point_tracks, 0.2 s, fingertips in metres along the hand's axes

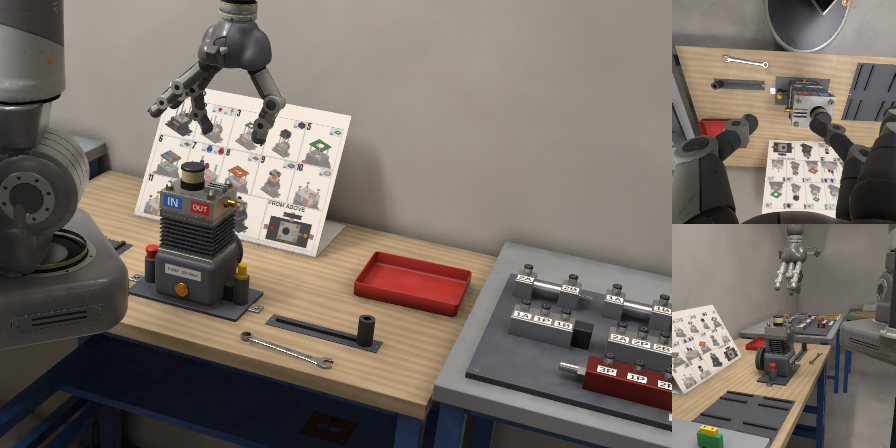R -169 -158 1544, -9 92 39, -94 -21 28, 70, tips 0 -48 174, 30 125 157, 0 46 176, -30 125 157. Base. Camera 1596, 9 -92 -39
0: (235.2, 53.3, 1.497)
1: (256.7, 131.0, 1.531)
2: (206.7, 120.9, 1.557)
3 thumb: (0.000, -0.048, 0.174)
4 index: (0.030, 0.125, 0.157)
5 middle: (0.000, 0.046, 0.176)
6 ring: (-0.030, 0.125, 0.157)
base: (0.000, 0.000, 0.000)

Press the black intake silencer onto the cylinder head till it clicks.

done
